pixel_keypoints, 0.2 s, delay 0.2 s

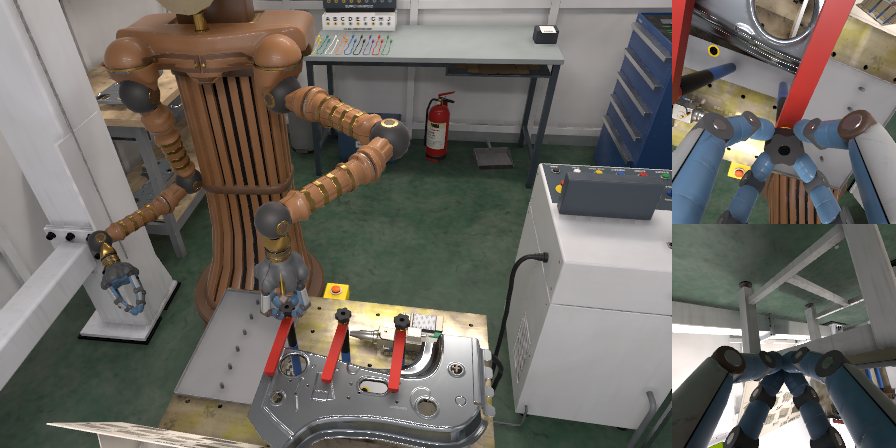R -699 297 1689, 54 83 -17, 70 -55 -45, 6, tips 0 -14 178, 11 -2 179, 1 11 179, -10 -1 179. L -126 213 1236, 5 79 62, -58 52 -62, 34, tips 0 28 178, 27 0 178, 0 -26 178, -27 0 178. Base. Camera 1233, -5 -78 -62

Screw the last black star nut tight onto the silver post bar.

R286582500300626499302623501t500502499i495499498m500497498r504501498 L445572499442633497458610501t500503501i501500500m500499500r499500500
